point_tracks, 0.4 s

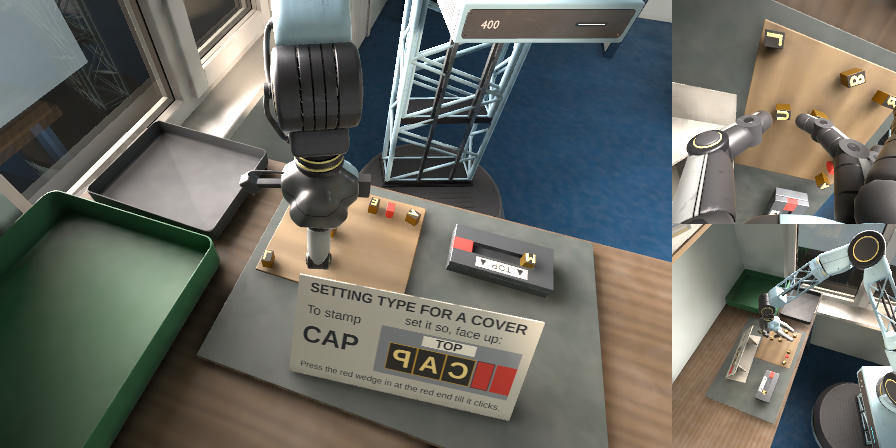R -21 28 601, -1 59 81, 5 -81 59, 28, tips 0 -27 176, 30 124 157, 0 25 178, -30 122 159. Camera 568, 1 -59 -81
0: (319.7, 190.9, 0.504)
1: (320.5, 253.7, 0.587)
2: (322.7, 228.4, 0.616)
3: (0.000, -0.027, 0.176)
4: (0.030, 0.124, 0.157)
5: (0.000, 0.025, 0.178)
6: (-0.030, 0.122, 0.159)

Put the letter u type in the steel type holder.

0: (320.5, 198.6, 0.517)
1: (321.0, 259.2, 0.599)
2: (323.1, 234.1, 0.628)
6: (-0.030, 0.126, 0.156)
